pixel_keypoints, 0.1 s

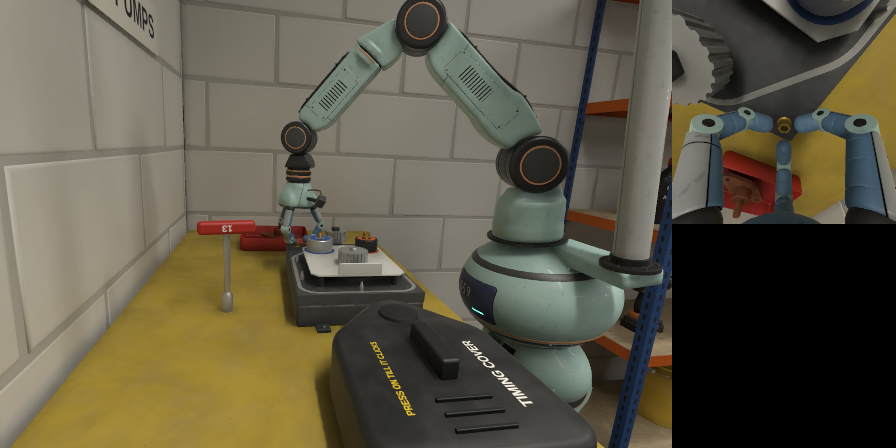R -98 45 932, -5 98 21, -98 -1 -19, 28, tips 0 -22 133, 19 11 132, -19 11 132. Base. Camera 1161, 5 -98 -21

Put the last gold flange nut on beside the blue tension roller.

R461460502470531503448531501t500499500i501500500m500500500 B500500500
